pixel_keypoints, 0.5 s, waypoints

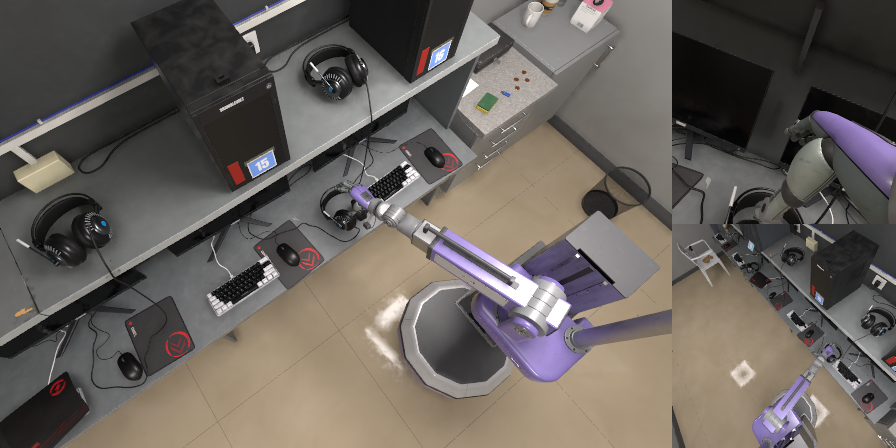R 30 -93 1521, -57 12 82, -45 -87 -18, 93, tips 15 -10 122, 21 103 119, 4 105 123, -13 106 119, -29 102 98. Camera 1603, 0 -38 -92

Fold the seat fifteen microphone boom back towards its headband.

done
